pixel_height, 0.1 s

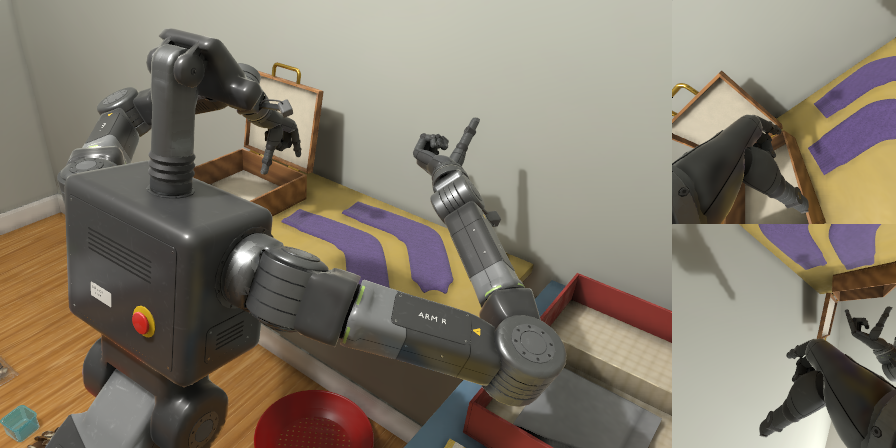R 245 436 1082, 34 -55 76, -52 56 64, 72, tips 15 -12 123, 15 106 124, 6 43 75, -10 40 66, -21 39 60. L -105 572 1213, 0 100 0, -59 0 -81, 72, tips 15 12 123, 15 -106 124, 6 -43 75, -10 -40 66, -21 -39 60. Base. Camera 733, 2 52 85, 100 -3 0

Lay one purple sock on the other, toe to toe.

R454132297498492547499t500500500i500500500m500500499r500500500l500500500 L281160161500500500499t500500500i500500500m500501501r500500500l500500500 B500500500
